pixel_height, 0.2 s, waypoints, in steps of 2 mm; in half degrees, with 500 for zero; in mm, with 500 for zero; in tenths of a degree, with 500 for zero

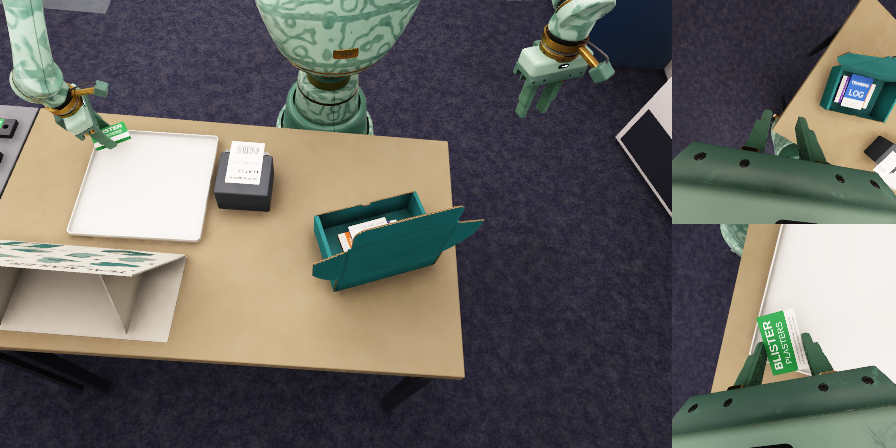R -476 921 701, 27 95 12, 45 -1 -89, 48. L 406 656 601, 4 99 -13, -95 0 -30, 34. Base. Camera 1745, 6 88 46, 100 -6 0

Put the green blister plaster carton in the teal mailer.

R104121438500515499491 L532106544 B500500500
